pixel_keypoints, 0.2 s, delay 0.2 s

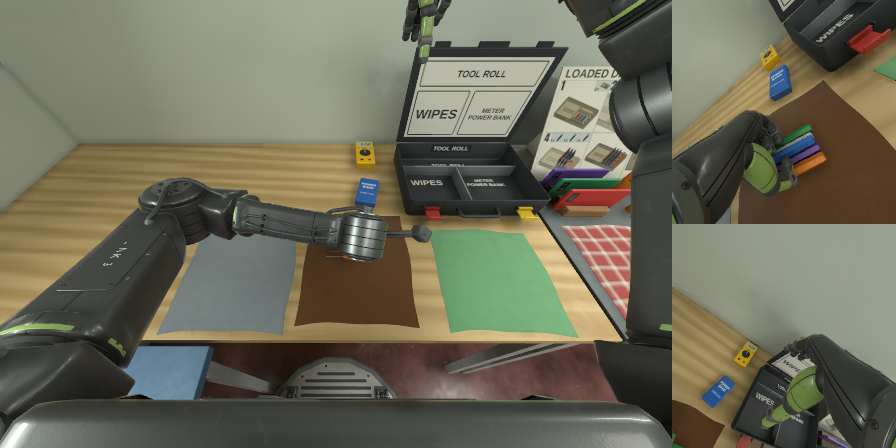R 139 -314 412, 0 61 79, 0 -79 61, 96, tips 15 -12 123, 21 106 124, 4 106 125, -13 107 122, -28 104 102. L 53 51 577, 1 60 80, 4 80 -60, 12, tips 17 -28 107, 17 -66 107, 6 -43 74, -10 -41 65, -21 -40 59. Base. Head 0 52. Camera 504, 0 -61 -79

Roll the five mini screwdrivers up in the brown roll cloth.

R602104500 L519461460515523463515503472t500504499i499495500m500500500r500501501l500501501 B500500500
